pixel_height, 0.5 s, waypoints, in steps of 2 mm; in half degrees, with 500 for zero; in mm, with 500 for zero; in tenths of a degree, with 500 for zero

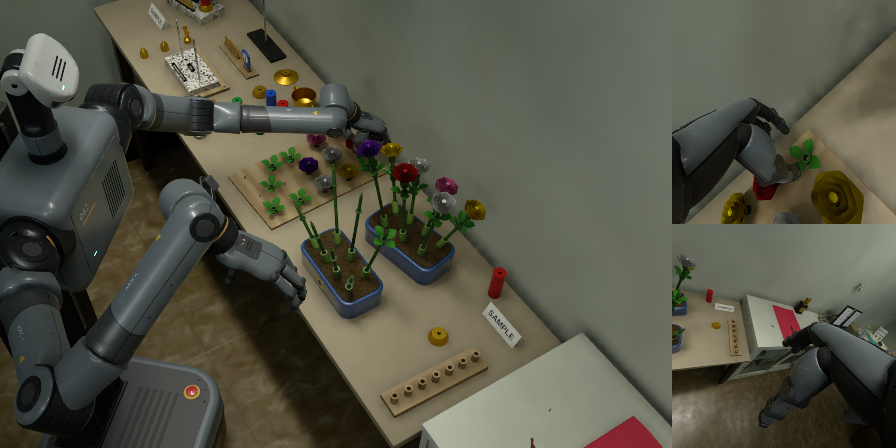R -108 1073 790, 0 100 0, 98 0 -19, 96, tips 17 -13 122, 29 106 123, 6 107 125, -18 107 121. L 109 1504 1568, -1 100 0, -92 -1 -39, 33, tips 17 -13 123, 27 -80 125, 6 -44 75, -13 -40 66. Base. Camera 2333, 1 76 65, 100 -1 0

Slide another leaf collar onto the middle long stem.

R264285630 L367163393501501500501t500500500i500500500m500500500r500500500 B500500500
